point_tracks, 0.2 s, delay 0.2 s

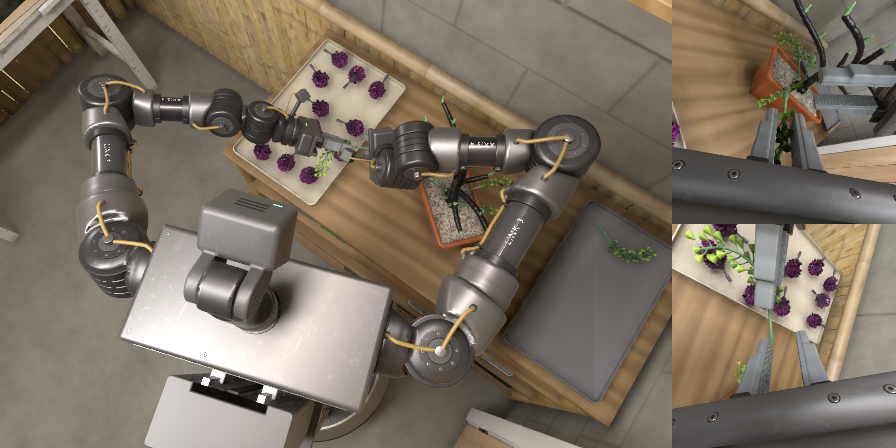R 78 -179 1098, -20 -37 91, -6 -92 -39, 27. L 24 -184 1137, 93 20 31, 15 55 -82, 16. Base. Camera 1983, -4 -28 -96
0: (384.5, 157.4, 0.989)
1: (369.5, 154.4, 1.107)
2: (368.8, 134.2, 1.089)
10: (296.6, 132.0, 1.100)
11: (346.4, 148.4, 1.122)
12: (343.8, 142.0, 1.152)
base: (0.000, 0.000, 0.000)

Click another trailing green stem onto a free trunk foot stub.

0: (397.0, 147.1, 0.965)
1: (380.4, 153.4, 1.086)
2: (372.0, 130.2, 1.067)
10: (329.0, 164.2, 1.085)
11: (376.2, 177.1, 1.128)
12: (373.1, 168.1, 1.146)
